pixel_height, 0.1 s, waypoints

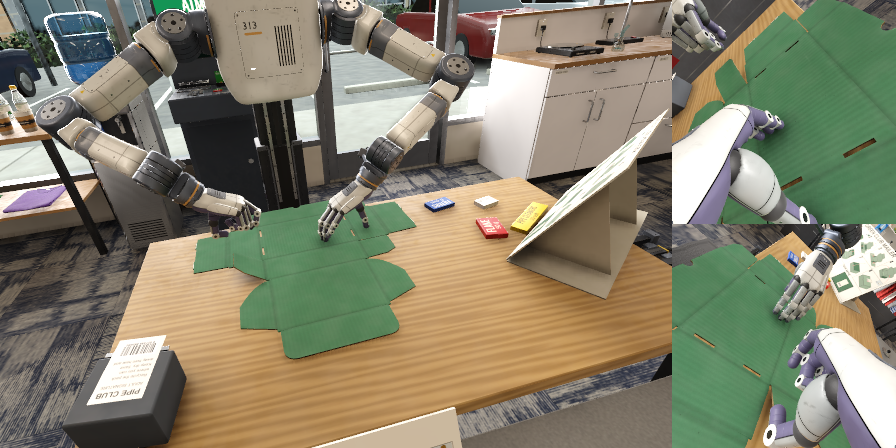R -261 450 709, 10 99 2, 96 -10 26, 29, tips 16 17 107, 16 77 107, 6 43 74, -10 40 66, -22 39 60. L -14 514 804, -3 100 -2, 96 3 29, 96, tips 15 14 122, 21 -106 124, 3 -110 125, -13 -107 122, -28 -104 102. Base. Camera 528, -4 53 85, 100 7 0

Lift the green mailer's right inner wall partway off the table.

R210240045500501501499t500500500i500500500m501500500r500500500l501499500 L345232000502500499496t498493501i500500500m500507501 B500500500
